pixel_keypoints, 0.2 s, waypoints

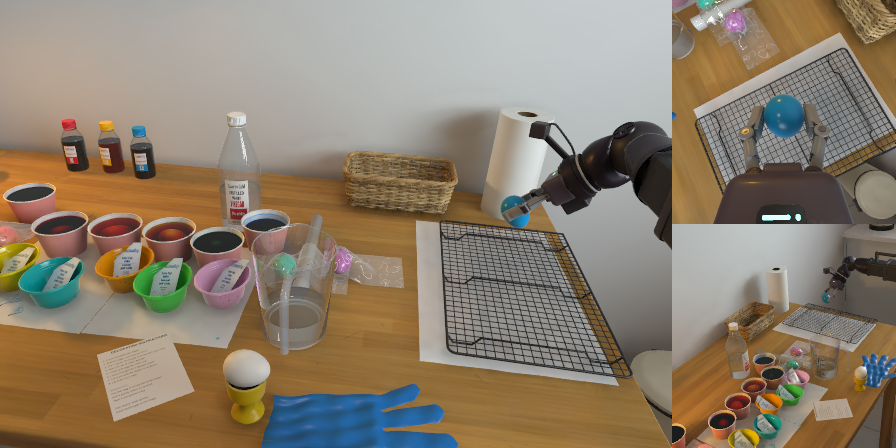R 292 -25 812, -63 41 66, 54 -38 75, 42. Camera 520, 5 -87 -49

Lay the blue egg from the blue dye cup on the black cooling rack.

R736474535664529535673509529
